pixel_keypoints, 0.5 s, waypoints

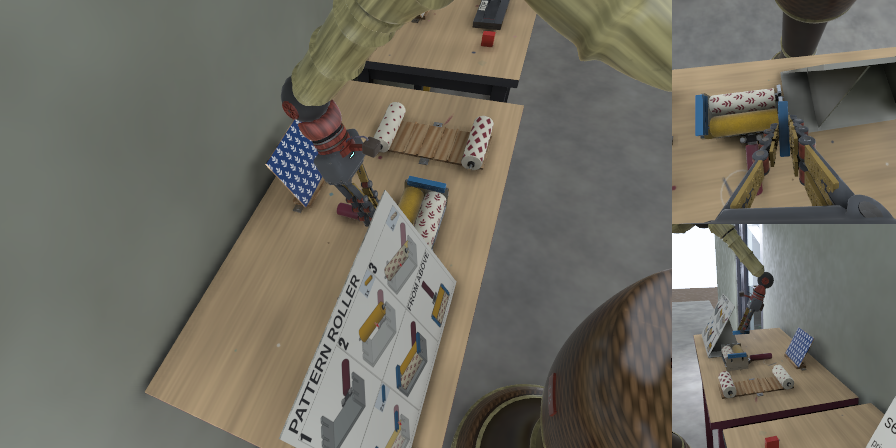R 79 -20 847, 47 69 55, -48 72 -50, 15. Base. Camera 839, -13 -57 -81

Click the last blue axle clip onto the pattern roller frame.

R532442516560497516556511520 B500500500
